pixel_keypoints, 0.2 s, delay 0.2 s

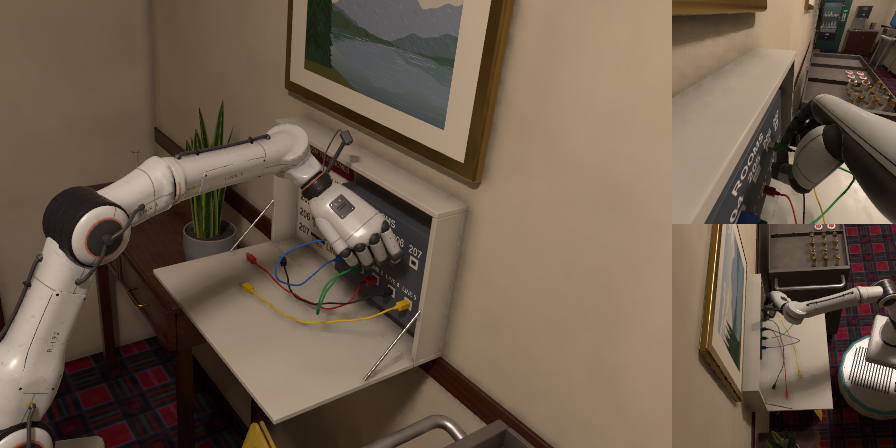R 99 68 1324, 41 64 65, 53 41 -74, 2, tips 25 49 154, 27 80 157, 9 64 89, -14 62 78, -31 60 71. Base. Camera 821, 7 -89 -44

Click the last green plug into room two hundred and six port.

R529490504549546502554551505t502511495i501489494m500500500r500500500l501499501 B500500500
